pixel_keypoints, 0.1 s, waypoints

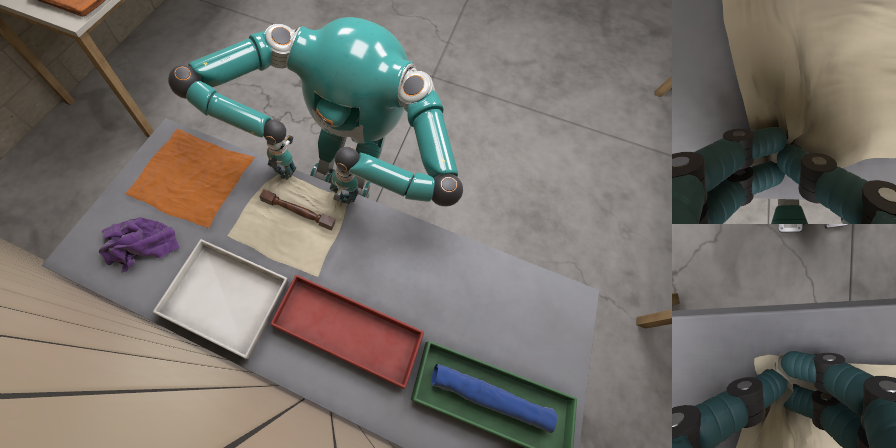R -196 -188 1293, -3 41 91, 91 39 -15, 0, tips 0 -7 142, 12 7 144, -12 5 144. L 26 -97 1257, -3 41 91, -91 -39 15, 0, tips 0 5 142, 12 -7 144, -12 -7 144. Base. Camera 1116, 2 -42 -91

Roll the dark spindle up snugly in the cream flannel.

R443395501443421501451426500t500514494i500490496m500491496 L507433501503457501508460501t500488494i500510496m500511496 B500501500
